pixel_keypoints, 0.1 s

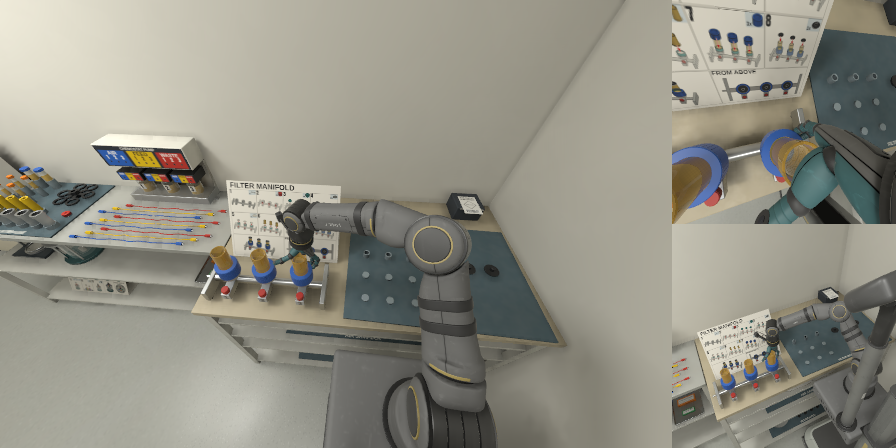R -132 130 688, -58 74 34, 66 18 73, 81, tips 12 -29 91, 19 111 89, 3 112 90. Base. Camera 1551, 0 -69 -73

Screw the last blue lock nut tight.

R484528483447564493471561501t500509507i499499501m501498501 B500500500
